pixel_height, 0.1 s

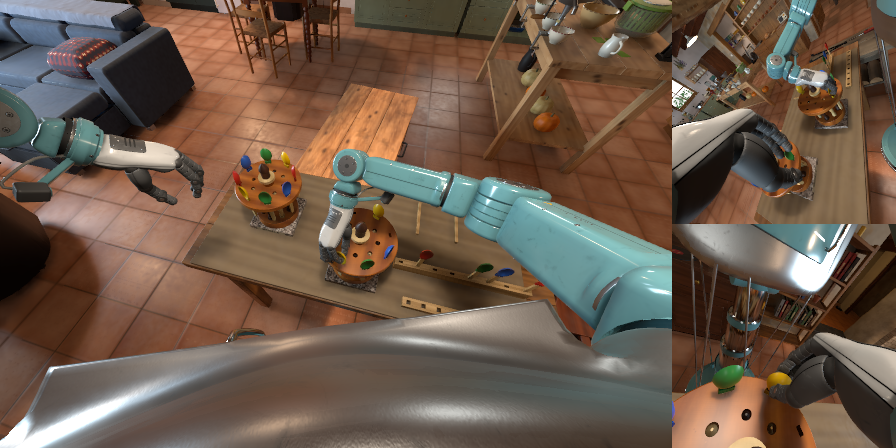R 13 540 241, 18 97 -17, -65 -1 -76, 7, tips 15 36 125, 22 57 125, 5 58 125. L -296 357 286, 0 100 0, -86 0 -50, 28, tips 15 -25 125, 22 -68 126, 4 -68 125. Base. Camera 782, 0 85 52, 100 0 0

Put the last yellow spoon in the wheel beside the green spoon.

R340253246500500500502t500499500i500500500m500501500 L182194425500500500501t500501500i500501500m500500500
